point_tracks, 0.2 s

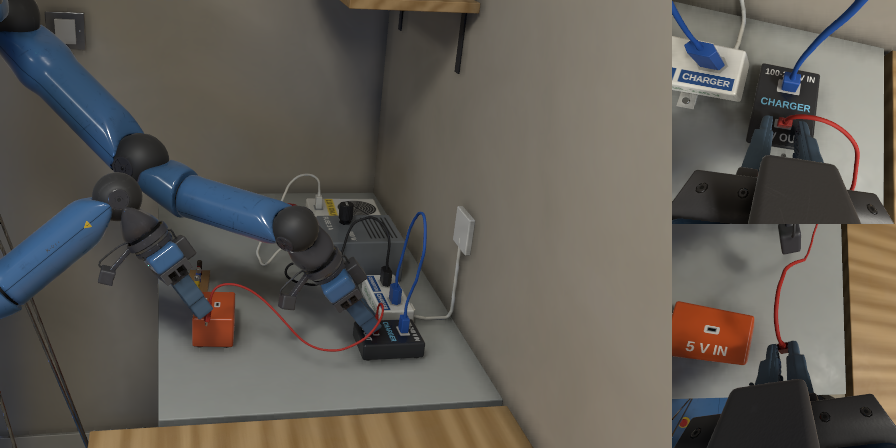R -220 135 1366, 53 80 30, 38 9 -92, 11. L 56 167 1457, 55 71 44, 20 40 -90, 28. Base. Camera 782, 7 -92 -39
0: (155.8, 248.2, 1.331)
1: (197.2, 304.5, 1.381)
2: (201.7, 308.0, 1.352)
10: (329.5, 271.7, 1.405)
11: (370.7, 326.4, 1.436)
12: (364.4, 312.6, 1.478)
base: (0.000, 0.000, 0.000)

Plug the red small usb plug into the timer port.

0: (155.7, 248.2, 1.331)
1: (197.9, 305.2, 1.376)
2: (200.9, 307.5, 1.357)
10: (325.4, 266.7, 1.399)
11: (366.8, 321.8, 1.430)
12: (360.6, 308.1, 1.473)
